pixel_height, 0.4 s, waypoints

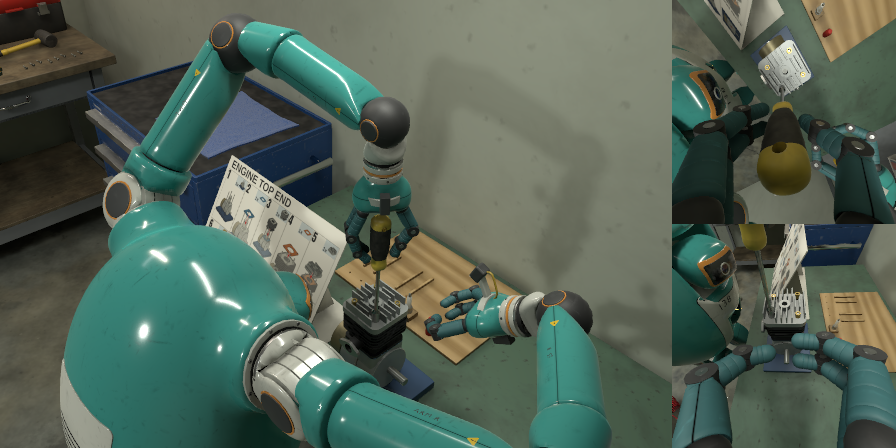R 172 729 728, -59 56 58, 71 1 70, 16, tips 0 -17 129, 12 16 130, -12 16 131. L 75 642 788, 2 100 1, 100 -2 6, 32, tips 0 25 145, 12 -24 146, -12 -24 147. Base. Camera 1017, 0 60 80, 100 0 0

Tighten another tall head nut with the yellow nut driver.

R437313288500500500501t500499500i500500500m500500500 L379249375498403500498t500498500i500502500m500502500 B500500500
